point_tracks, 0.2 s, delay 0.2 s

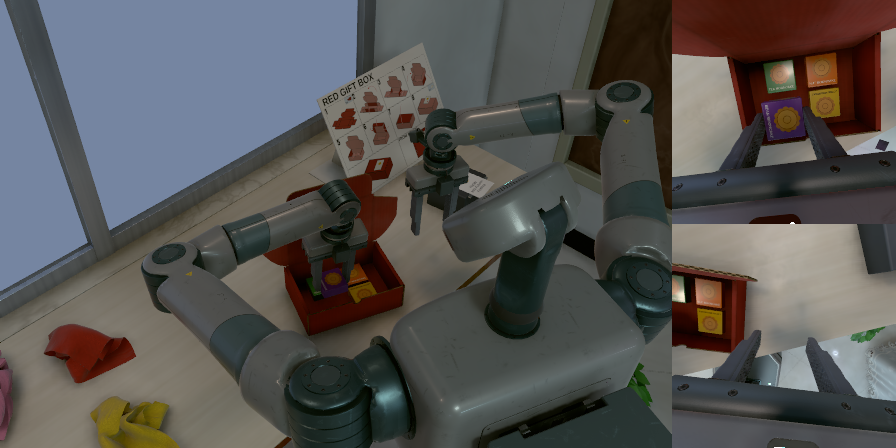R 218 0 1570, 1 73 68, 93 -26 27, 70. L -10 124 1521, -6 64 77, 93 -25 28, 58. Base. Camera 1233, 0 -73 -68
0: (435.3, 182.4, 1.488)
1: (412.7, 228.1, 1.558)
2: (447.8, 217.9, 1.582)
10: (333.4, 245.7, 1.429)
11: (346.6, 274.1, 1.532)
12: (314.0, 283.9, 1.510)
base: (0.000, 0.000, 0.000)

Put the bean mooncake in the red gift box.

0: (427.5, 164.0, 1.452)
1: (403.1, 207.6, 1.531)
2: (442.4, 205.8, 1.535)
10: (333.7, 259.5, 1.458)
11: (346.2, 286.6, 1.560)
12: (315.3, 296.0, 1.540)
